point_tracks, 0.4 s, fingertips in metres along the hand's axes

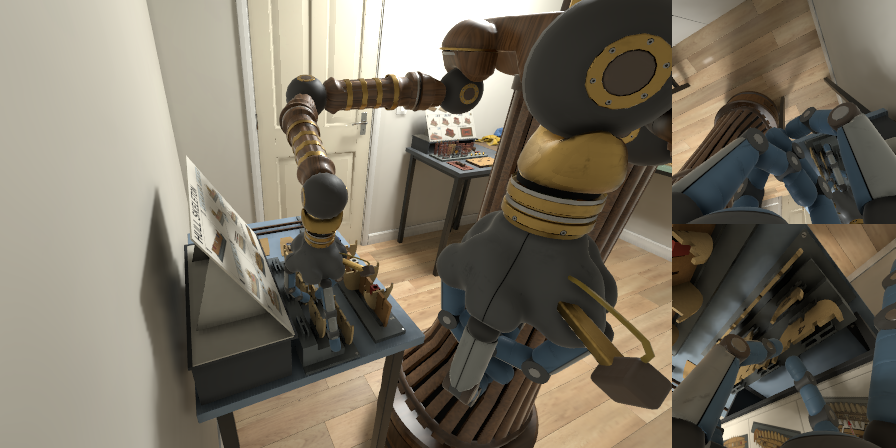R -54 163 745, -12 75 65, -92 16 -36, 12, tips 0 -16 179, 140 0 163, 0 16 178, -146 0 158. L 150 154 329, -3 87 49, -73 31 -61, 4, tips 0 16 166, -25 0 113, -1 -7 177, 15 0 151. Base. Camera 645, 4 -87 -49
0: (315.8, 258.0, 0.668)
1: (318.2, 291.6, 0.751)
2: (305.0, 294.9, 0.739)
3 thumb: (0.000, -0.016, 0.179)
4 index: (0.140, 0.000, 0.163)
5 middle: (0.000, 0.016, 0.178)
6 ring: (-0.146, 0.000, 0.158)
10: (517.2, 281.1, 0.270)
11: (475.8, 380.0, 0.321)
12: (486.4, 366.0, 0.336)
13 thumb: (0.000, 0.016, 0.166)
14 index: (-0.025, 0.000, 0.113)
15 middle: (-0.001, -0.007, 0.177)
16 ring: (0.015, 0.000, 0.151)
base: (0.000, 0.000, 0.000)

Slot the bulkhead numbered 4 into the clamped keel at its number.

0: (315.4, 257.7, 0.669)
1: (317.8, 291.2, 0.752)
2: (304.5, 294.5, 0.740)
4 index: (0.146, 0.000, 0.157)
5 middle: (0.000, 0.016, 0.179)
10: (517.2, 281.6, 0.270)
11: (475.9, 380.6, 0.321)
12: (486.5, 366.4, 0.336)
13 thumb: (0.000, 0.017, 0.167)
14 index: (-0.026, 0.000, 0.113)
15 middle: (0.000, -0.008, 0.177)
16 ring: (0.018, 0.000, 0.149)
